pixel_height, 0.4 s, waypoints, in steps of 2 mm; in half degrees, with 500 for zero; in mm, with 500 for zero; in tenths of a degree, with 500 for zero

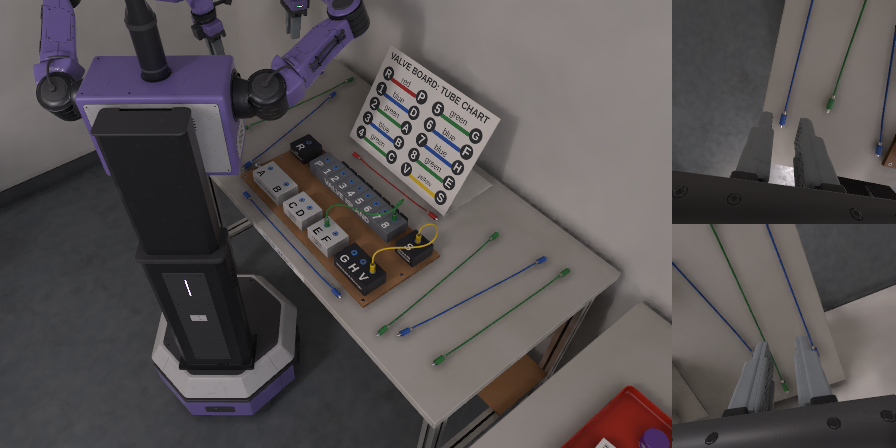R -150 1006 1653, -9 100 -4, -43 0 90, 23. L -370 1006 1542, 9 99 8, 64 0 -77, 23. Base. Camera 2045, -1 76 65, 100 2 0

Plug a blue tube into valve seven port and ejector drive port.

R310033494523481460500 L208074494470505537500 B500500500
